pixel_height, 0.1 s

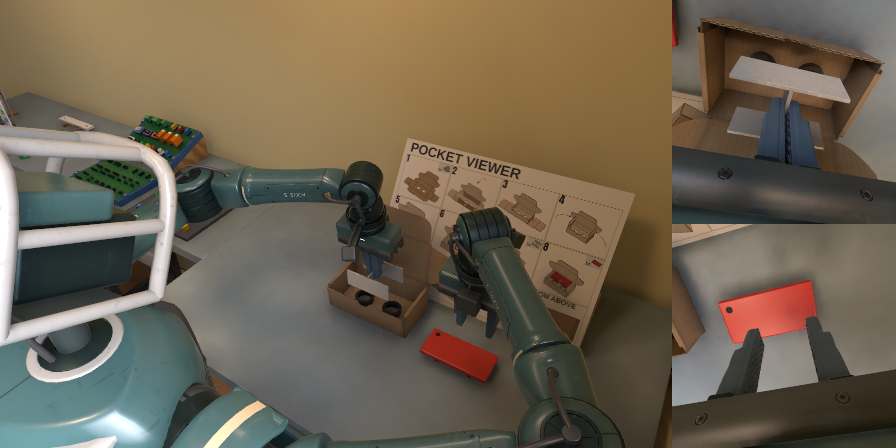R 188 633 561, 8 99 11, 81 0 -59, 40. L 31 639 708, 9 99 11, -81 1 58, 2. Base. Camera 744, -4 60 80, 100 7 0

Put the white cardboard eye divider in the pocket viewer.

R475322111 L374272096500500500501
